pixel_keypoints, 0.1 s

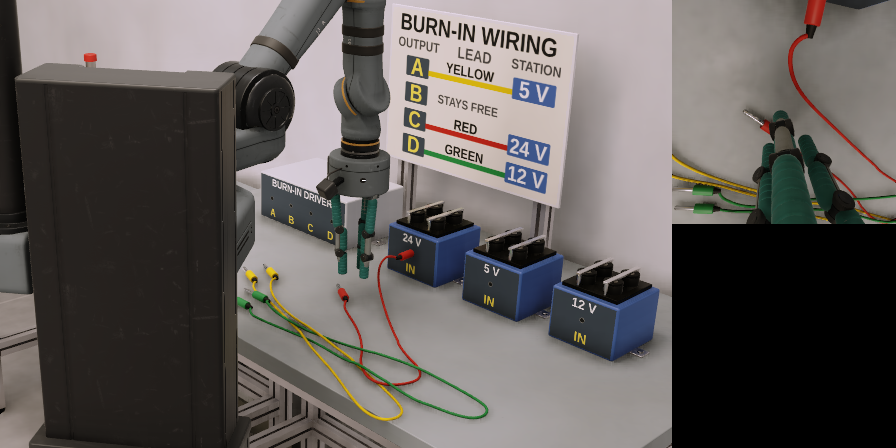R 34 71 1698, -3 94 34, 100 -1 10, 30. Base. Camera 714, 3 -94 -35

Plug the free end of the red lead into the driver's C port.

R519467500502567500531567500 B500500500
